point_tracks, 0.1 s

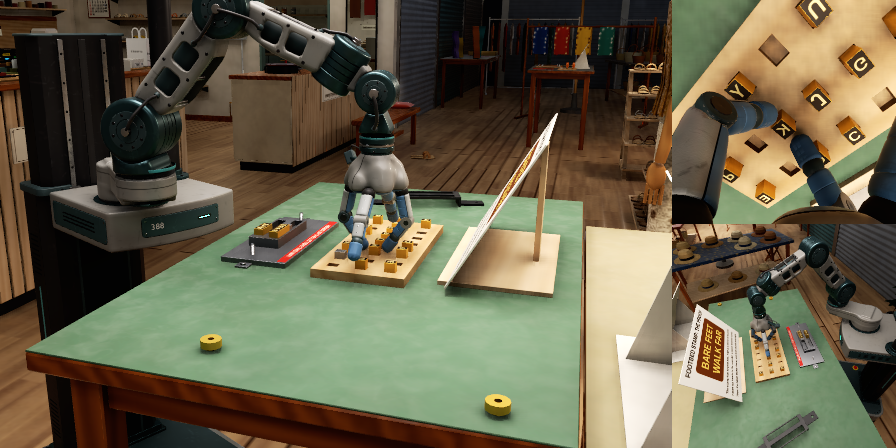R 69 31 1240, 0 96 27, 94 9 -32, 24, tips 0 -21 158, 123 0 138, 0 22 157, -123 0 138. Base. Camera 400, 0 -96 -27
0: (375.2, 173.8, 1.208)
1: (362.3, 239.5, 1.247)
2: (386.3, 241.9, 1.233)
3: (0.000, -0.021, 0.158)
4: (0.123, 0.000, 0.138)
5: (0.000, 0.022, 0.157)
6: (-0.123, 0.000, 0.138)
base: (0.000, 0.000, 0.000)

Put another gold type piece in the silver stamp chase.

0: (375.1, 175.8, 1.209)
1: (364.9, 241.7, 1.246)
2: (383.5, 243.6, 1.235)
3: (0.000, -0.016, 0.157)
4: (0.124, 0.000, 0.137)
5: (0.000, 0.018, 0.157)
6: (-0.124, 0.000, 0.138)
